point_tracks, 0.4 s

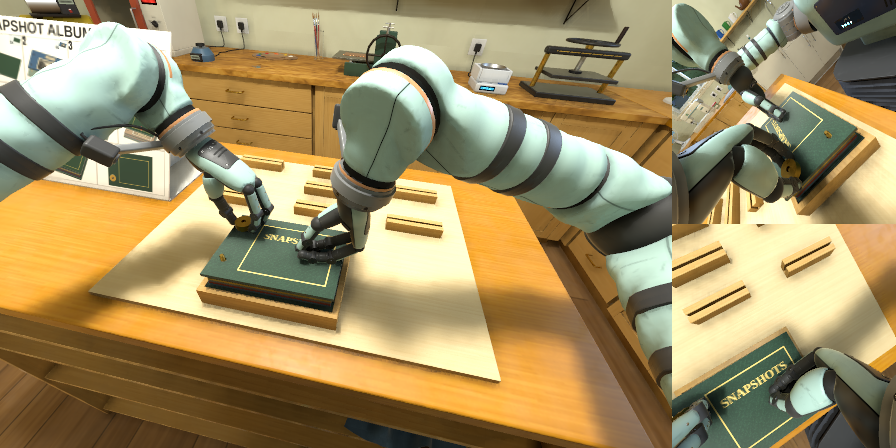R -39 34 345, -82 44 37, 57 60 55, 0, tips 13 33 104, 20 41 105, 4 37 103. L -135 -4 378, -5 75 66, -98 -16 10, 19, tips 11 -24 104, 20 -56 106, 5 -55 106. Base. Head -10 23. Camera 334, 6 -75 -66
0: (386.4, 206.9, 0.300)
1: (300.2, 244.5, 0.339)
2: (309.9, 252.8, 0.350)
3: (0.013, 0.033, 0.104)
4: (0.020, 0.041, 0.105)
5: (0.004, 0.037, 0.103)
10: (222.7, 140.9, 0.299)
11: (228.9, 218.0, 0.381)
12: (254.6, 222.5, 0.376)
13: (0.011, -0.024, 0.104)
14: (0.020, -0.056, 0.106)
15: (0.005, -0.055, 0.106)
base: (0.000, 0.000, 0.000)
head: (-0.176, 0.403)

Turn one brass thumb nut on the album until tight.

0: (386.0, 208.5, 0.302)
1: (299.9, 245.6, 0.340)
2: (309.5, 253.9, 0.351)
3: (0.014, 0.036, 0.103)
4: (0.019, 0.039, 0.104)
5: (0.005, 0.041, 0.105)
10: (222.9, 139.4, 0.299)
11: (222.9, 215.8, 0.381)
12: (260.7, 222.4, 0.375)
13: (0.012, -0.015, 0.104)
14: (0.019, -0.065, 0.106)
15: (0.005, -0.064, 0.106)
head: (-0.175, 0.403)
